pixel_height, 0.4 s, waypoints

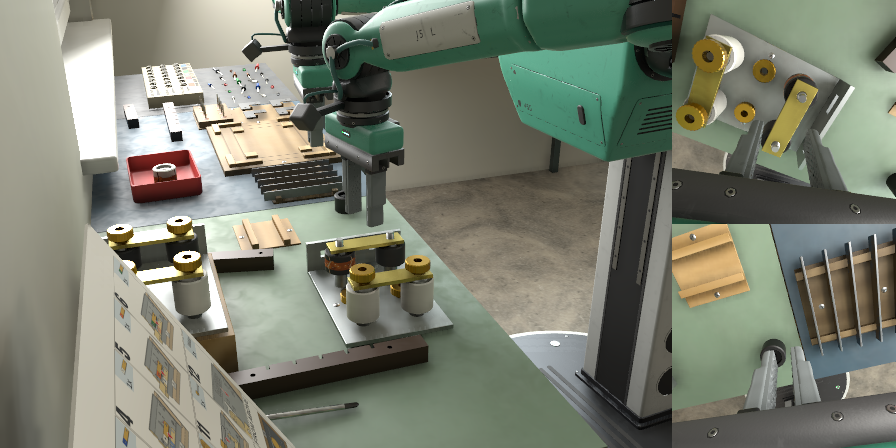R -45 381 1163, 1 100 -1, -18 1 98, 15. L 24 390 886, 0 100 0, -51 0 86, 40. Base. Camera 504, -1 42 91, 100 3 0

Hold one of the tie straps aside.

R314136123501500501500 L364234074500530500500 B500500500
